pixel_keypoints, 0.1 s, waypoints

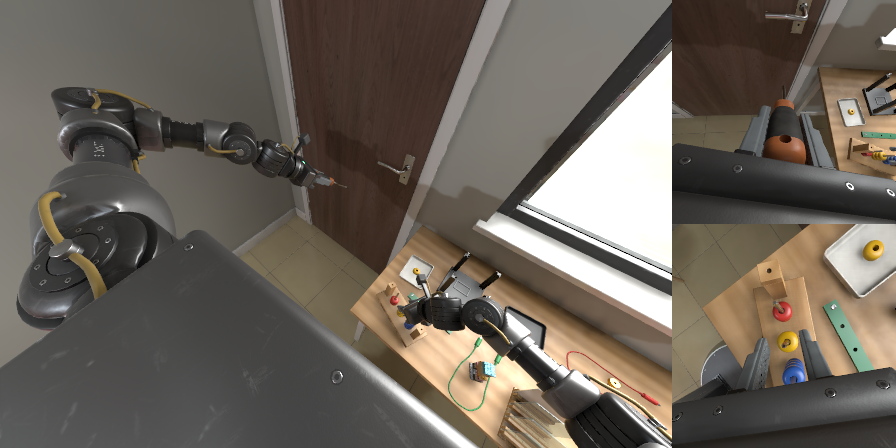R 237 275 752, -18 26 95, 91 -33 27, 35. L -41 -150 738, 61 8 79, 56 65 -51, 32. Base. Camera 869, 0 -62 -79

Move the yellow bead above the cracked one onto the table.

R586629529560628525574619525 L460416499488434511486429488 B500500500
